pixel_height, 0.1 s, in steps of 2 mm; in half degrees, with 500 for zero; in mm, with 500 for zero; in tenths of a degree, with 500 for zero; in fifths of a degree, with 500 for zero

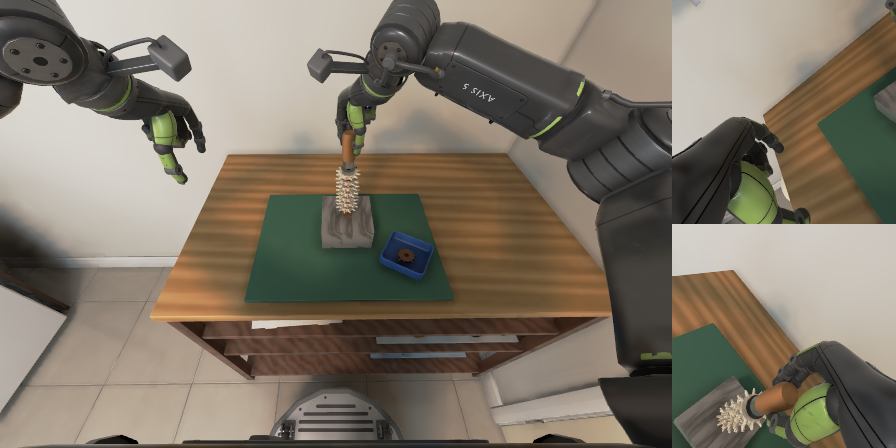R 32 271 455, 0 100 -1, -35 1 94, 23, tips 14 26 125, 24 66 126, 6 62 124, -10 43 56, -22 42 51. L -241 242 353, -1 100 -1, 0 -1 -100, 47, tips 15 -4 123, 15 -89 124, 6 -44 74, -10 -41 66, -22 -39 60. Base. Head 0 49. Camera 1349, 0 75 66, 100 0 0

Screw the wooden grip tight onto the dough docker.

R350142539501555500497t501501500i500499500m500500500r500500500l500500500 L190159554500500500499t500500500i500500500m500500500r500500500l500500500 B500500500 E500500
